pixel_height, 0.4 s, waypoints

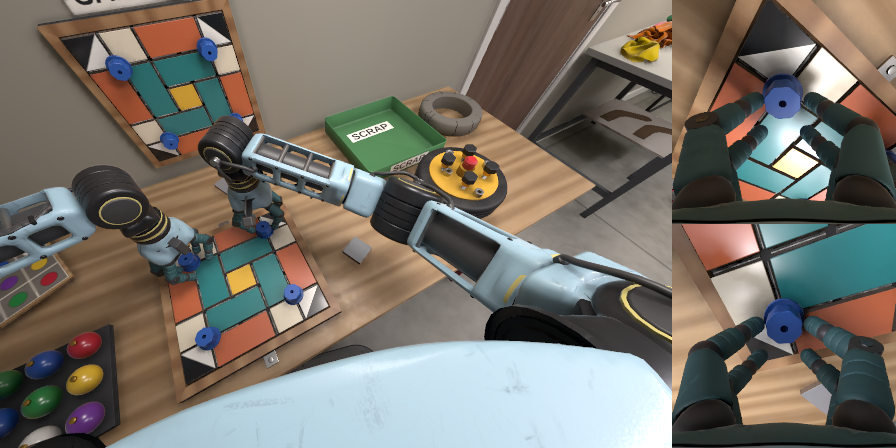R -174 478 316, 0 100 0, -98 0 -22, 36, tips 18 -25 131, 19 26 131, -19 25 131, -19 -25 131. L -305 478 208, 0 100 0, 43 0 90, 36, tips 19 26 132, 19 -26 131, -19 -25 131, -19 25 131. Base. Head -14 57. Camera 528, 0 84 54, 100 0 0

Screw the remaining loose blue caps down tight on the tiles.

R255224051500377500500t500500500i500500500m500500499r500500500 L193253050500374500499t500500500i500500500m500499500r500501500 B500500500 E501500
